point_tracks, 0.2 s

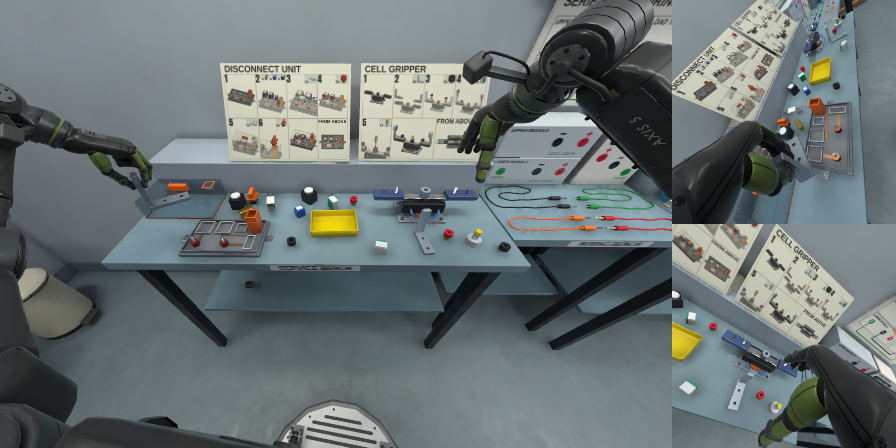R 276 -128 454, 0 72 70, 15 -69 71, 96, tips 15 -12 123, 21 106 124, 4 106 125, -13 107 122, -28 104 102. L -488 -100 550, 2 71 70, -79 45 -43, 6, tips 15 -37 124, 24 -58 125, 6 -58 126, -10 -42 56, -22 -42 51. Base. Camera 527, 0 -72 -70
0: (501.5, 93.6, 0.371)
1: (479.9, 175.2, 0.413)
2: (463.4, 147.1, 0.495)
3: (0.015, -0.012, 0.123)
4: (0.021, 0.106, 0.124)
5: (0.004, 0.106, 0.125)
6: (-0.013, 0.107, 0.122)
7: (-0.028, 0.104, 0.102)
10: (99.3, 133.6, 0.466)
11: (130.0, 184.1, 0.545)
12: (142.4, 180.2, 0.556)
13: (0.015, -0.037, 0.124)
14: (0.024, -0.058, 0.125)
15: (0.006, -0.058, 0.126)
16: (-0.010, -0.042, 0.056)
17: (-0.022, -0.042, 0.051)
base: (0.000, 0.000, 0.000)

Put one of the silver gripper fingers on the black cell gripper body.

0: (501.5, 93.5, 0.370)
1: (479.8, 175.2, 0.413)
2: (463.3, 147.1, 0.495)
10: (121.9, 127.8, 0.461)
11: (151.6, 179.0, 0.541)
12: (160.9, 176.8, 0.547)
13: (0.018, -0.062, 0.112)
14: (0.021, -0.044, 0.120)
15: (0.005, -0.046, 0.119)
16: (-0.010, -0.043, 0.056)
17: (-0.021, -0.042, 0.051)
